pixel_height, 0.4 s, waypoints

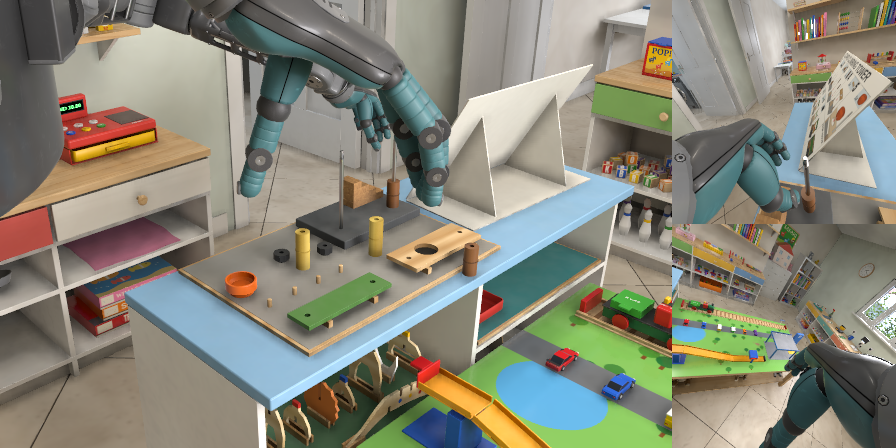R 2 197 470, 0 100 0, 100 0 7, 96, tips 15 -12 123, 21 106 124, 4 106 125, -13 107 122. L 90 510 1417, 40 91 -9, -27 2 -96, 43, tips 15 -18 124, 24 -76 126, 6 -76 125, -10 -40 65. Base. Camera 682, 0 44 90, 100 -1 0

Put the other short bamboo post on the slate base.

R336177485 L391113235499509500500t500500500i500500500m500500500r500500500
